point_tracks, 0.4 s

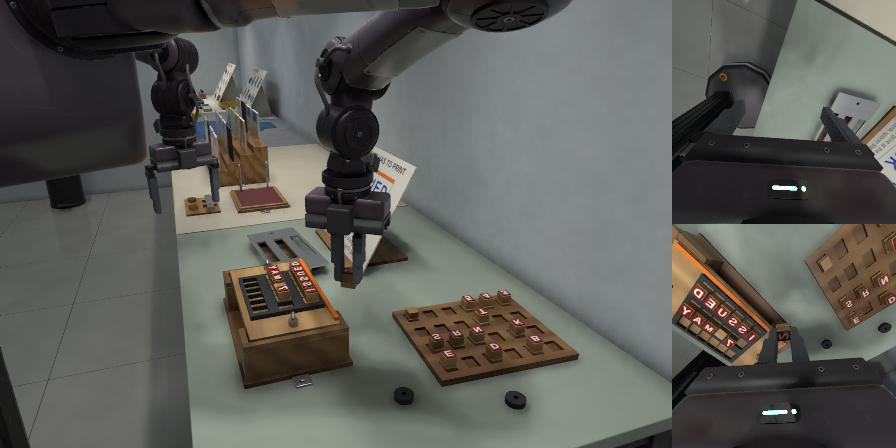R 18 71 715, 2 93 36, 95 10 -31, 17. L -305 -47 1008, 1 93 36, 82 -21 53, 110. Base. Camera 1203, -1 -93 -36
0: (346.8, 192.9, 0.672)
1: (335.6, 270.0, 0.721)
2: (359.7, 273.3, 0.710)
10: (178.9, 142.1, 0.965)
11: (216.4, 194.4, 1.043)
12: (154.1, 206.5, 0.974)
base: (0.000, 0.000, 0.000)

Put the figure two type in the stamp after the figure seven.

0: (304.1, 184.8, 0.663)
1: (300.3, 265.9, 0.704)
2: (314.1, 264.7, 0.707)
10: (178.9, 142.1, 0.965)
11: (216.4, 194.4, 1.043)
12: (154.2, 206.4, 0.974)
